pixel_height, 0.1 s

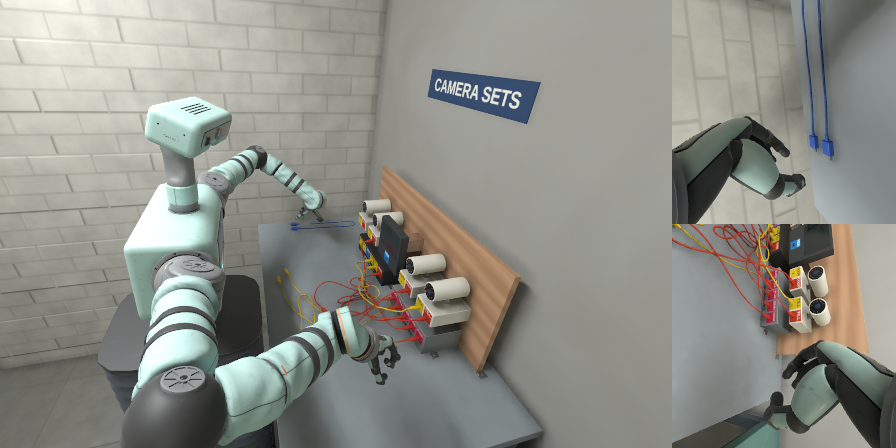R 142 586 420, 40 87 -28, 57 0 82, 11, tips 14 22 91, 15 56 92, 5 36 62. L -140 677 1289, -65 74 16, -24 -1 -97, 16, tips 13 -19 104, 13 -60 105, 5 -37 62. Base. Camera 779, 2 48 87, 100 -5 0

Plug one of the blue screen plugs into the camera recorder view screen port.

R389373193500500500499t501501500i500500500m500501499 L296216074501473503499t500500500i500500500m499500500 B500500500
